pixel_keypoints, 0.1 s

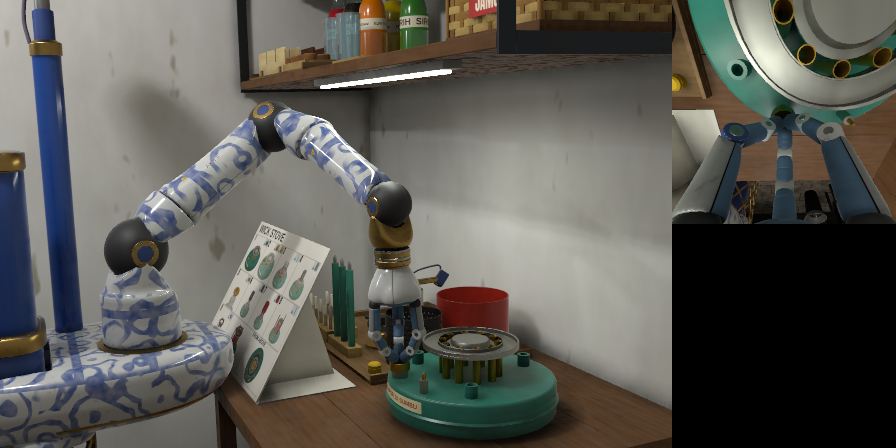R 105 216 1268, 7 99 14, -13 15 -98, 3, tips 0 -9 146, 10 3 146, -7 5 146. Base. Camera 500, -3 -99 -14

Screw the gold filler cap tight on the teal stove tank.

R557594502562693506560703498t500493503i500508502m494497502 B500500500
